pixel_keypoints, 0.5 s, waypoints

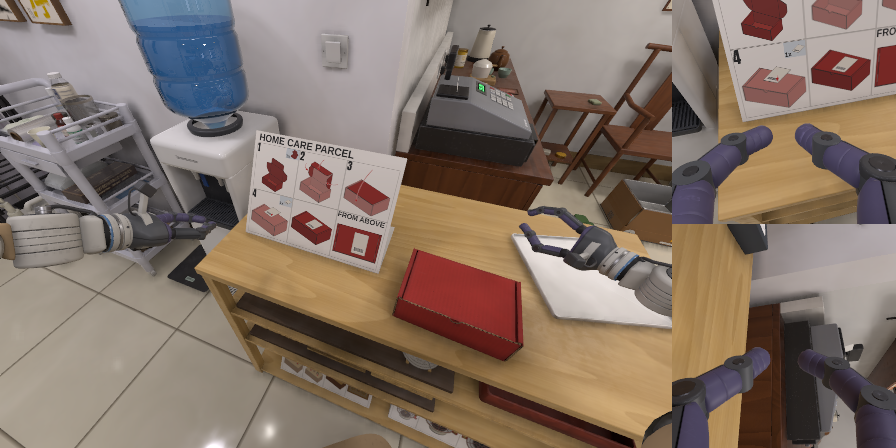R 451 -7 618, -47 -50 73, 14 -86 -50, 20, tips 0 -18 146, 0 18 147. L -280 -2 566, 45 -10 89, 85 36 -39, 16, tips 0 16 146, 0 -16 147. Base. Camera 582, 0 -73 -68

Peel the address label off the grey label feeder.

R752538499i500500500 L306507499372500502364493497t500500500i500500501 B519512650
